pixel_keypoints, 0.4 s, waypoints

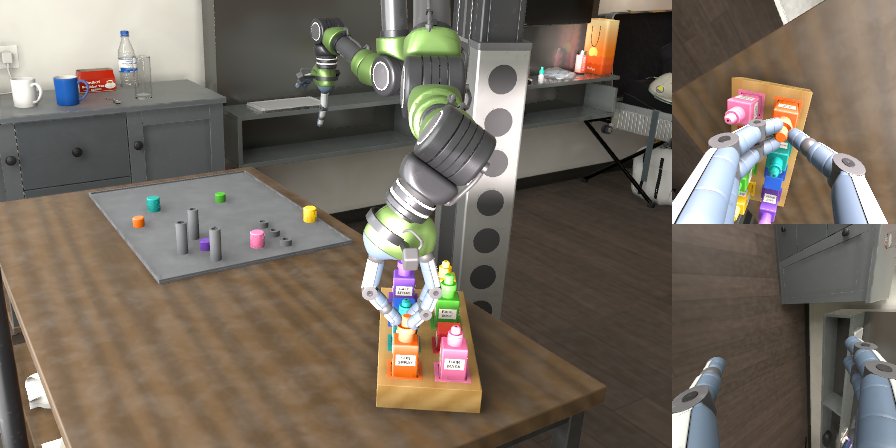R -74 -363 2192, -34 52 78, -39 -84 39, 126, tips 0 -75 146, 12 74 147, -12 74 147. L 90 118 960, 8 92 38, -100 8 3, 5, tips 0 12 145, 12 -10 147, -12 -11 147. Base. Camera 574, 2 -93 -36

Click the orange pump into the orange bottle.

R488277500 L562508500559634500574632500t500499499i500500499m500502499 B500500499
